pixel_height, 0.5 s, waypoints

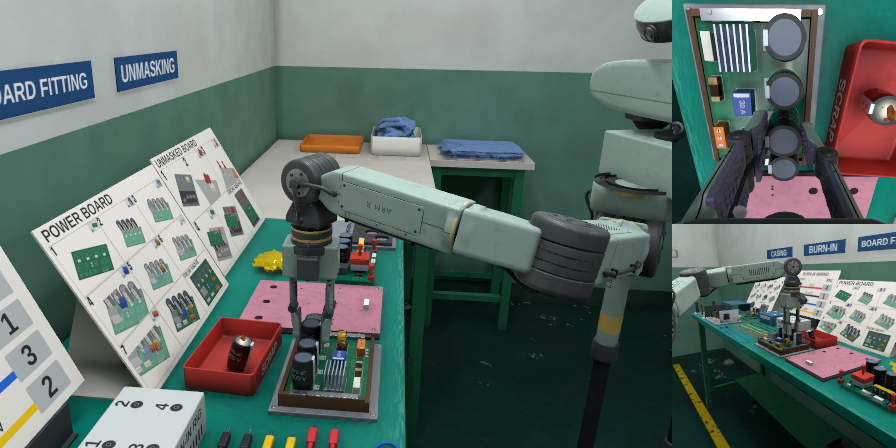R -33 462 858, 0 100 0, -99 0 10, 33. Base. Camera 543, 0 32 95, 100 -1 0

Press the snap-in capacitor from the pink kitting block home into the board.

R310332068500499500469
